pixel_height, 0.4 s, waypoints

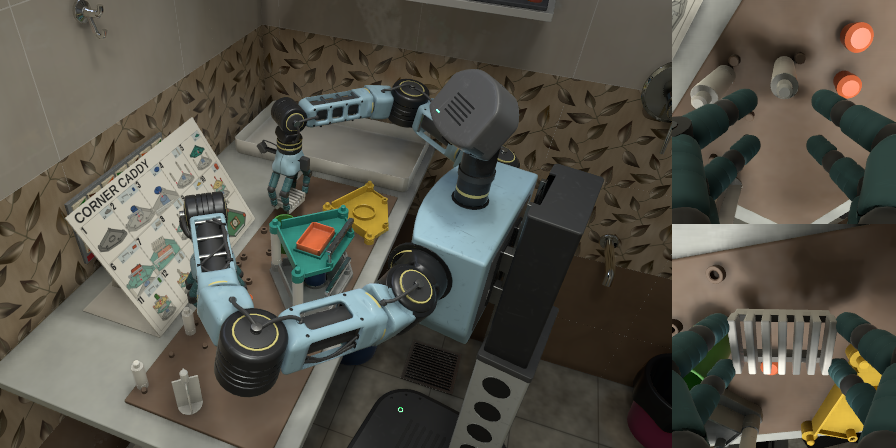R -83 803 1112, 0 100 0, 48 0 88, 68, tips 19 -43 131, 19 41 131, -19 40 131, -19 -44 132. L -204 806 752, 0 100 0, 95 0 32, 35, tips 19 26 131, 19 -25 131, -19 -25 131, -19 25 131. Base. Camera 904, 3 63 78, 100 -4 0

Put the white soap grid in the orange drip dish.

R296181189500497500485t500508500i500489500m500488499r500509500 L217298098i500500500m500500500r500500500 B500500500
